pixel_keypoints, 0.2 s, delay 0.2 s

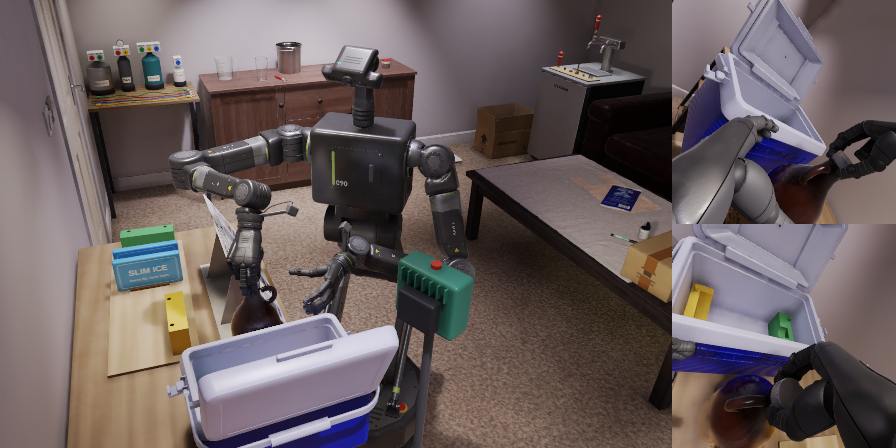R -202 151 1375, 0 87 49, -12 49 -86, 28, tips 17 26 124, 24 66 125, 5 70 126, -10 43 56, -22 42 51. L -99 163 1436, -94 24 -22, -31 -47 83, 96, tips 15 24 116, 21 -118 117, 4 -118 118, -12 -119 114, -28 -114 95. Base. Camera 1817, 0 -87 -49

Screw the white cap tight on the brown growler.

R414529502420585497416596507t501529489i498487496m500484493r500501499l501500501 L505575500455575500467612500t500501499i500501500m500501500r500500500l499499500 B500500500
